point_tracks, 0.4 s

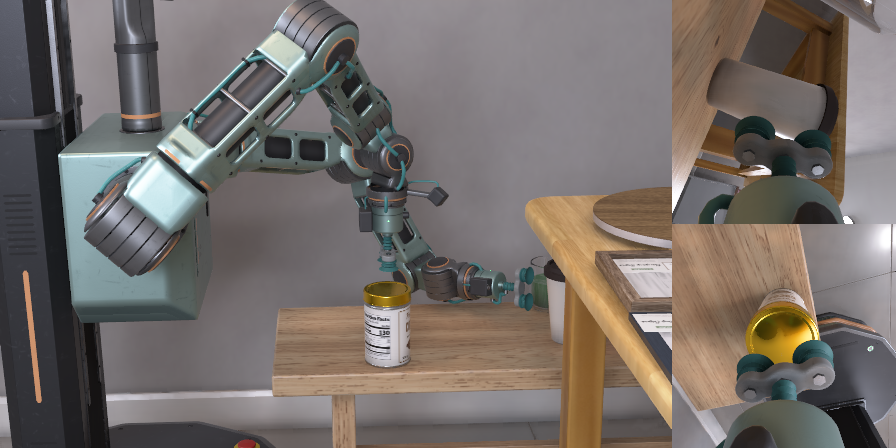R 87 68 1802, 2 96 27, 2 27 -96, 40. L 350 118 1949, 78 6 -63, 1 -100 -9, 40. Camera 1182, -2 -96 -27
0: (386.2, 194.0, 1.769)
1: (385.8, 258.0, 1.831)
2: (388.1, 269.0, 1.773)
10: (471.6, 281.4, 2.025)
11: (528.7, 271.5, 1.947)
12: (527.8, 304.2, 1.952)

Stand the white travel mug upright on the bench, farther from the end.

0: (386.3, 194.0, 1.769)
1: (385.8, 258.0, 1.831)
2: (388.1, 269.1, 1.773)
10: (476.7, 284.5, 2.016)
11: (533.8, 285.2, 1.939)
12: (533.6, 296.2, 1.941)
